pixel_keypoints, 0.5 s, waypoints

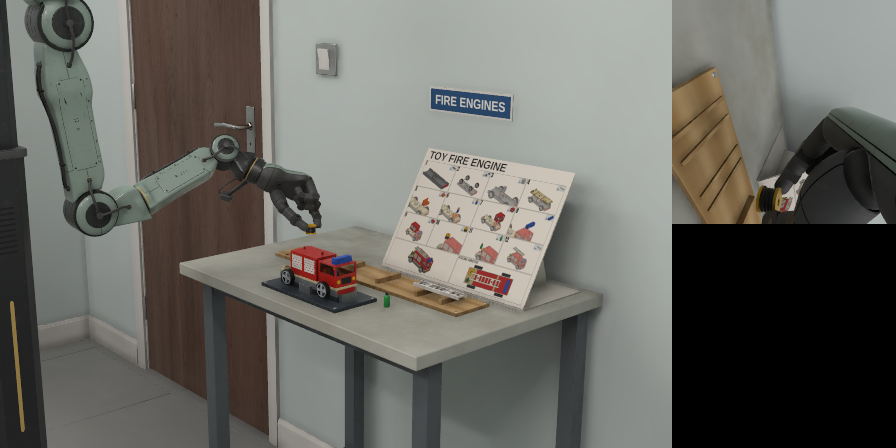R -60 -3 2299, 51 76 -40, 77 -19 62, 10, tips 20 34 148, 22 74 150, 8 54 76, -14 51 67. Base. Camera 648, 0 -97 -24

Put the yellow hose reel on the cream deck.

R454453457462517451470516445t501510497i501490497m500500500r500500500
